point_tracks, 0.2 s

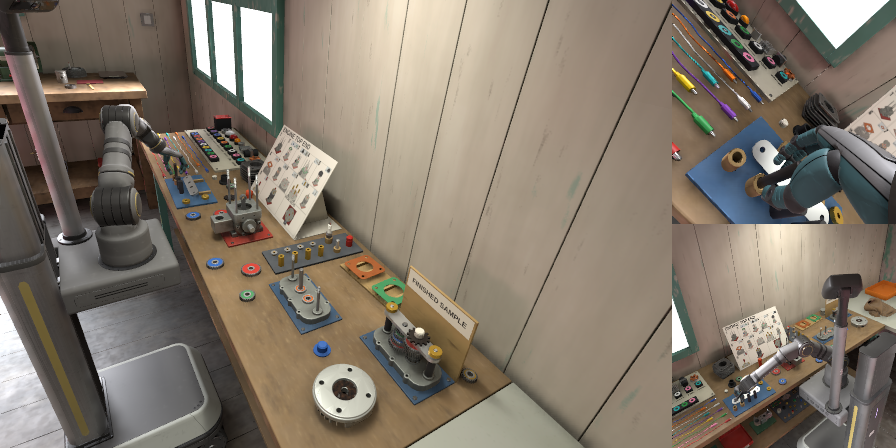R -646 -212 1557, -8 86 50, 85 -20 48, 25, tips 13 21 105, 20 58 105, 6 58 105. Base. Camera 726, 8 -86 -51
0: (170.8, 141.7, 1.497)
1: (168.9, 171.2, 1.546)
2: (180.6, 169.8, 1.568)
3: (0.013, 0.021, 0.105)
4: (0.020, 0.058, 0.105)
5: (0.006, 0.058, 0.105)
base: (0.000, 0.000, 0.000)

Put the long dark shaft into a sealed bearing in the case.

0: (171.3, 145.8, 1.505)
1: (169.4, 175.1, 1.555)
2: (181.0, 173.5, 1.576)
4: (0.021, 0.058, 0.106)
